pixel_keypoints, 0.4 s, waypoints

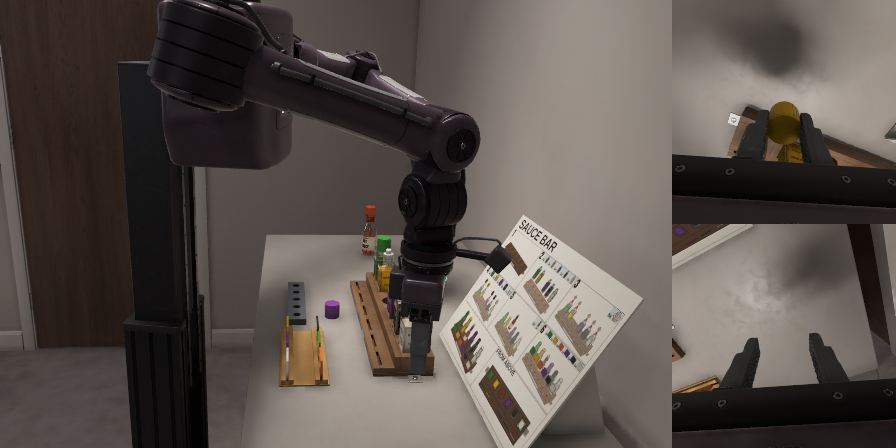R 111 170 782, -3 96 27, -25 26 -93, 50. L 215 41 1424, -2 96 27, 40 26 -88, 30. Base. Camera 1432, 3 -96 -27

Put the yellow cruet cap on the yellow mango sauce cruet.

R589562500586672500580709500 L571423453573501467564500441 B500500500
